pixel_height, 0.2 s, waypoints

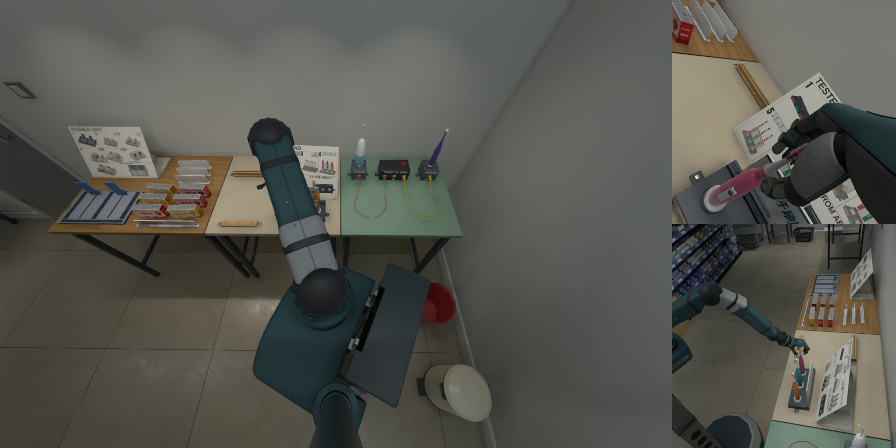R -283 817 740, -1 100 5, -37 -5 93, 30, tips 15 24 124, 24 69 126, 6 70 126. Base. Head -64 57. Camera 1055, 0 84 54, 100 0 0

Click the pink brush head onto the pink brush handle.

R275182264500500500501t500500501i500501500m500500500 B500500500
